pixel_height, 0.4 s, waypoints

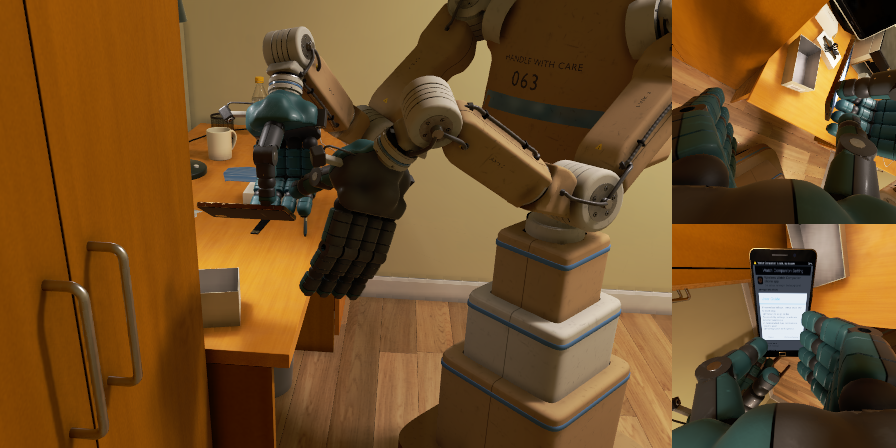R -98 358 995, -7 84 -54, 20 54 81, 47, tips 0 -38 180, 43 34 184, 14 34 184, -14 34 184, -43 34 184. L -24 381 892, -56 78 28, -31 -51 80, 156, tips 0 97 180, 43 -93 183, 14 -93 183, -14 -93 183, -43 -93 183. Camera 589, 0 38 93, 100 -1 0

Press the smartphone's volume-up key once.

R282193224486474512485t500528491i500487497m500487497r500487497l500487497 L321230217511494493500t500500500i500500500m500500500r500500500l500500500
